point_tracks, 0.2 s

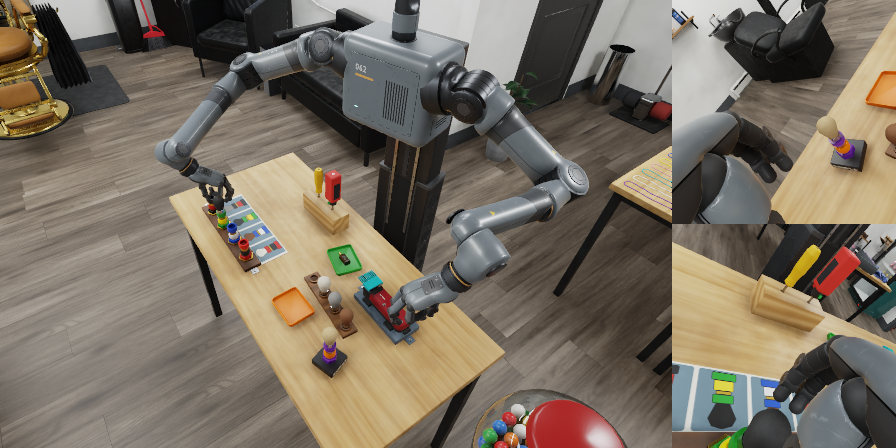R -398 -92 1409, -1 72 69, 100 -4 6, 44, tips 17 16 124, 26 76 125, 6 76 125, -13 41 59. L 171 196 920, -1 72 69, 99 -10 12, 58, tips 17 -10 124, 27 -84 125, 6 -85 125, -13 -40 66. Base. Camera 1064, 1 -72 -69
0: (209.8, 166.7, 1.326)
1: (207.0, 196.1, 1.407)
2: (226.3, 195.5, 1.411)
3: (0.017, 0.016, 0.124)
4: (0.026, 0.076, 0.125)
5: (0.006, 0.076, 0.125)
6: (-0.013, 0.041, 0.059)
10: (421.6, 278.1, 0.836)
11: (430.1, 310.3, 0.924)
12: (395.7, 314.7, 0.915)
13: (0.017, -0.010, 0.124)
14: (0.027, -0.084, 0.125)
15: (0.006, -0.085, 0.125)
16: (-0.013, -0.040, 0.066)
base: (0.000, 0.000, 0.000)

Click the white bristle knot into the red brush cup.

0: (215.3, 165.7, 1.299)
1: (210.0, 194.6, 1.384)
2: (234.1, 196.0, 1.381)
3: (0.017, 0.007, 0.123)
4: (0.027, 0.085, 0.125)
5: (0.006, 0.085, 0.125)
6: (-0.013, 0.040, 0.065)
10: (422.0, 278.1, 0.836)
11: (430.3, 310.3, 0.924)
12: (396.0, 314.7, 0.915)
